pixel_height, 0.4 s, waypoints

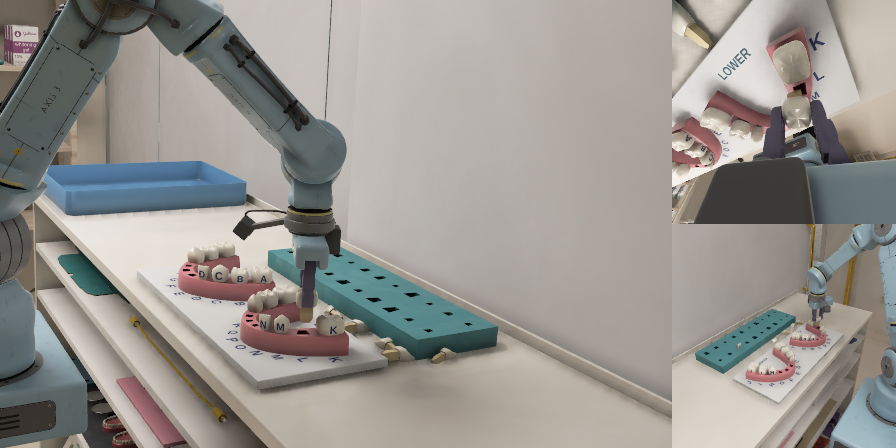R -21 374 1143, 0 100 0, 10 0 -100, 26. Base. Camera 471, 1 23 97, 100 -6 0

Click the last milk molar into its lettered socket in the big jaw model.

R303297091500497500474 B500500500
